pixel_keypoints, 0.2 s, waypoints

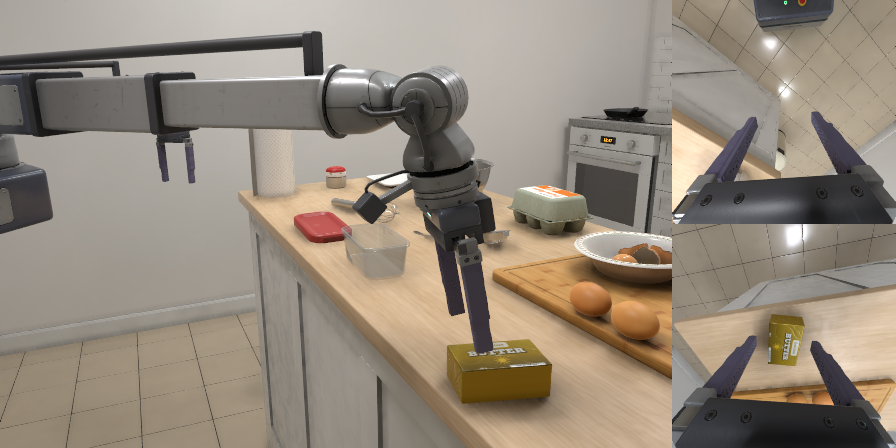R 143 104 614, 22 94 28, -10 -26 96, 80. L -430 -126 1551, 4 96 26, -90 -8 42, 80. Camera 352, -4 -96 -26

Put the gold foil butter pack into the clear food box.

R610486504644673504615614504 L338364500328429500357431500
